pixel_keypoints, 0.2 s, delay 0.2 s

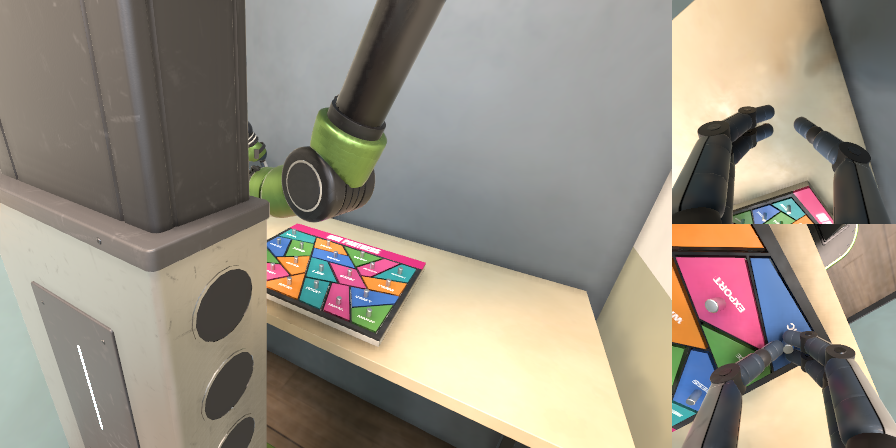R -232 86 819, -11 92 38, -82 13 -55, 0, tips 0 -9 145, 12 8 146, -12 8 147. L -297 -145 1203, -8 92 39, 88 -12 46, 21, tips 0 20 145, 12 -19 146, -12 -19 147. Base. Camera 1267, 8 -91 -40

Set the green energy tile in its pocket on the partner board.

R406483501413548507398553494t500489500i500511500m500511499 L417390500424439502411440498t500501500i500500500m500500500 B500500500
